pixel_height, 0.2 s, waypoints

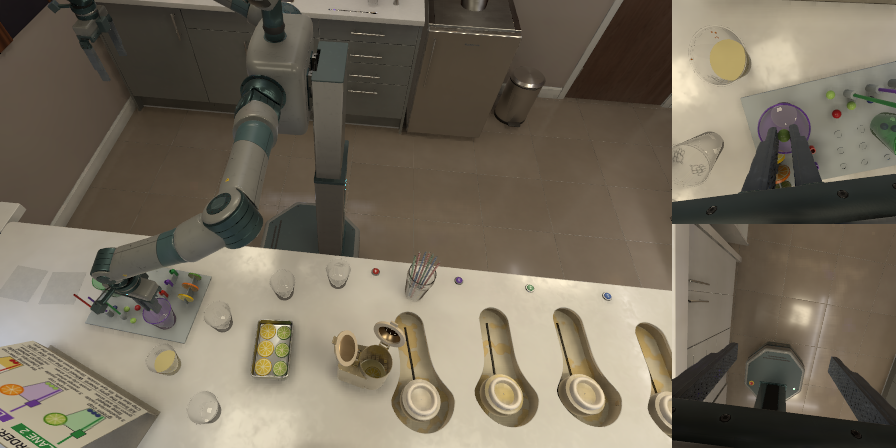R -739 805 1172, 0 100 0, 9 0 100, 128. L -515 1075 419, 0 100 0, -96 0 27, 17. Base. Camera 1202, 1 83 55, 100 -1 0

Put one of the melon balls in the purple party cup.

R113063396500500500500 L152306126500500500498 B500500500
